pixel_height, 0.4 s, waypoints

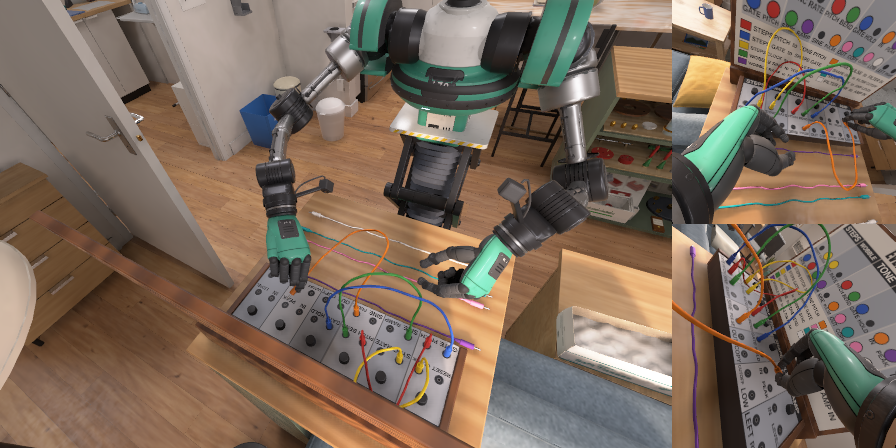R -122 521 324, -15 93 -34, 40 -26 -88, 0, tips 13 37 124, 17 57 125, 7 45 66, -10 42 58, -21 41 53. L 123 474 305, -72 56 41, 25 -33 91, 7, tips 15 -31 124, 16 -63 125, 7 -43 74, -10 -40 66, -22 -39 59. Base. Camera 635, -6 73 68, 100 8 0

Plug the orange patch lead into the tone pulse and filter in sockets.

R297282108489485527500t501505499i501495498m500500500r500500500l500500500 L425272161500500500499t500500500i500501500m500500500r500500499l500500500 B500500500
